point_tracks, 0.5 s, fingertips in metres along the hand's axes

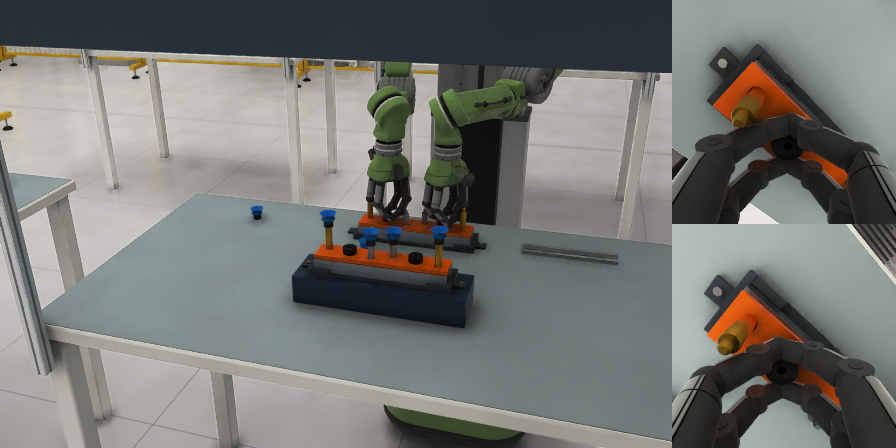R 122 -23 1626, 3 91 42, 91 -20 37, 0, tips 20 -4 145, 18 2 143, -18 2 143, -18 -4 145. L 246 -10 1588, 3 91 42, -90 20 -38, 0, tips 20 5 146, 18 0 143, -18 -1 144, -18 5 146. Base. Camera 726, -3 -91 -42
0: (387.8, 164.2, 1.576)
1: (383.9, 213.7, 1.623)
2: (391.5, 212.0, 1.630)
3 thumb: (0.020, -0.004, 0.145)
4 index: (0.018, 0.002, 0.143)
5 middle: (-0.018, 0.002, 0.143)
6 ring: (-0.018, -0.004, 0.145)
10: (445.8, 168.8, 1.537)
11: (440.0, 219.4, 1.584)
12: (447.5, 217.6, 1.592)
13 thumb: (0.020, 0.005, 0.146)
14 index: (0.018, 0.000, 0.143)
15 middle: (-0.018, -0.001, 0.144)
16 ring: (-0.018, 0.005, 0.146)
base: (0.000, 0.000, 0.000)

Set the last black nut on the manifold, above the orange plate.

0: (387.1, 164.0, 1.575)
1: (378.4, 214.7, 1.617)
2: (395.4, 210.8, 1.634)
3 thumb: (0.019, -0.020, 0.147)
4 index: (0.018, 0.021, 0.148)
5 middle: (-0.018, 0.022, 0.148)
6 ring: (-0.018, -0.021, 0.148)
10: (445.0, 168.4, 1.537)
11: (434.7, 220.2, 1.579)
12: (451.4, 216.2, 1.596)
13 thumb: (0.018, 0.019, 0.147)
14 index: (0.018, -0.022, 0.148)
15 middle: (-0.018, -0.021, 0.147)
16 ring: (-0.018, 0.020, 0.147)
